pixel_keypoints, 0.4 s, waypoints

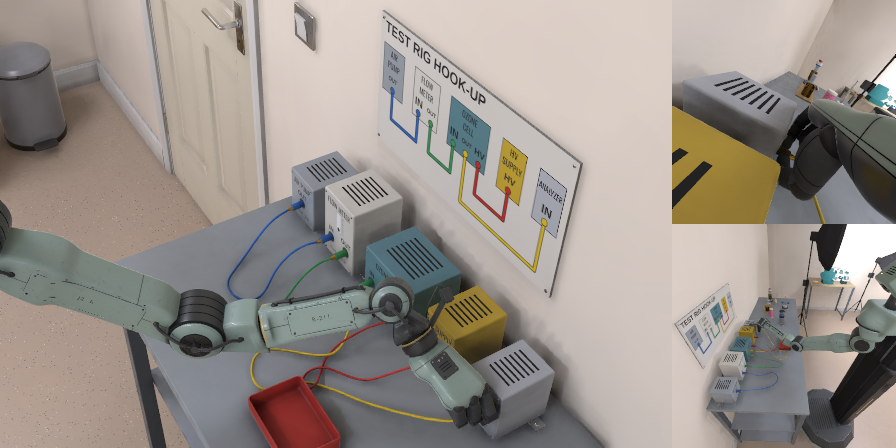R 244 340 1608, 29 74 60, 53 40 -75, 1, tips 23 41 128, 25 68 131, 8 54 76, -14 51 67. Base. Camera 1366, 1 -74 -67

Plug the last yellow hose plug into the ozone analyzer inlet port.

R621719498630778499640791497t500497500i500504500m500500499r500500500 B500500500
